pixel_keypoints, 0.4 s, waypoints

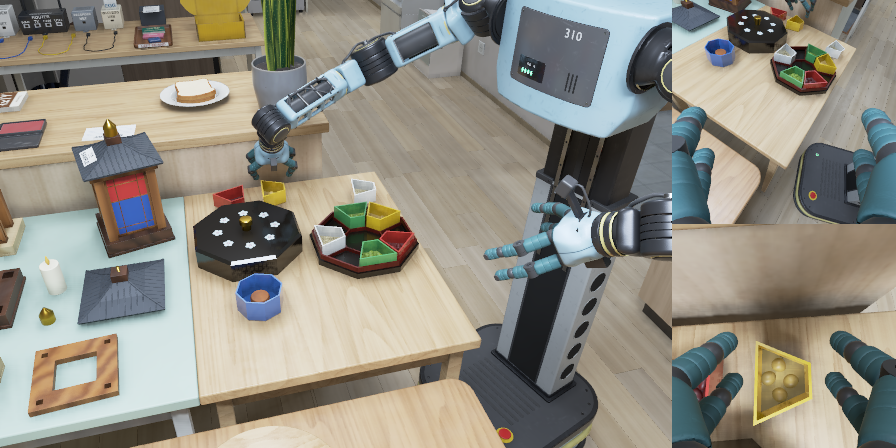R -166 -145 1469, -10 35 93, 98 -11 15, 68, tips 19 -42 131, 19 42 132, -19 42 131, -19 -42 131. L 284 25 866, -54 8 84, 69 -53 49, 112, tips 19 66 131, 19 -66 131, -19 -66 131, -19 66 131. Base. Camera 1611, 0 -82 -57

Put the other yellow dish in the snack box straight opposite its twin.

R436407517417440515454435516t500500500i500501500m500500500r500499500 L755516500705489500660559500 B500500500
